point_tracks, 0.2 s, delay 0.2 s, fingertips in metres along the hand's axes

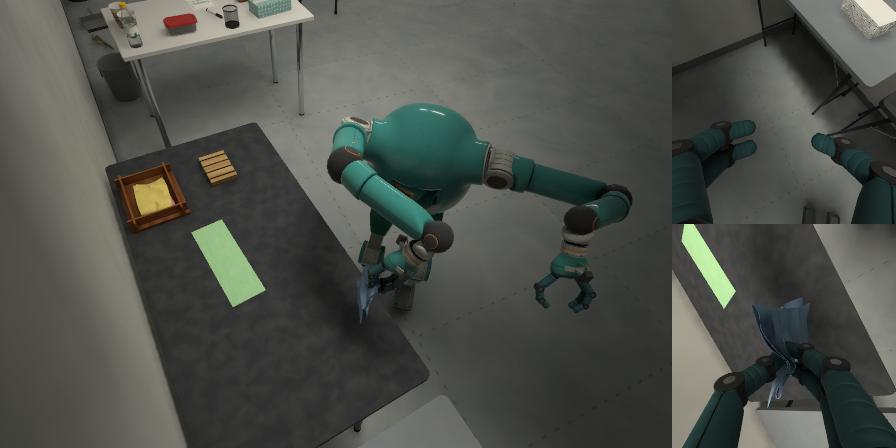R 100 157 1072, -53 55 65, 85 33 41, 0, tips 0 -7 147, 12 6 148, -12 6 148. L 578 215 1074, -7 96 28, -100 -8 1, 56, tips 0 37 134, 12 -36 136, -12 -36 136. Base. Camera 1136, 4 -62 -78
0: (403.4, 261.0, 0.994)
1: (370.8, 282.6, 1.068)
2: (377.1, 284.7, 1.076)
3 thumb: (0.000, -0.007, 0.147)
4 index: (0.012, 0.006, 0.148)
5 middle: (-0.012, 0.006, 0.148)
10: (569.3, 263.0, 1.040)
11: (544.0, 305.0, 1.074)
12: (573.3, 307.4, 1.073)
13 thumb: (0.000, 0.037, 0.134)
14 index: (0.012, -0.036, 0.136)
15 middle: (-0.012, -0.036, 0.136)
base: (0.000, 0.000, 0.000)

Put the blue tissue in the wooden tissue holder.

0: (403.4, 261.0, 0.994)
1: (370.7, 282.5, 1.068)
2: (377.0, 284.7, 1.076)
3 thumb: (0.000, 0.010, 0.139)
4 index: (0.012, -0.007, 0.142)
5 middle: (-0.012, -0.007, 0.142)
13 thumb: (0.000, 0.038, 0.134)
14 index: (0.012, -0.036, 0.135)
base: (0.005, -0.007, -0.029)
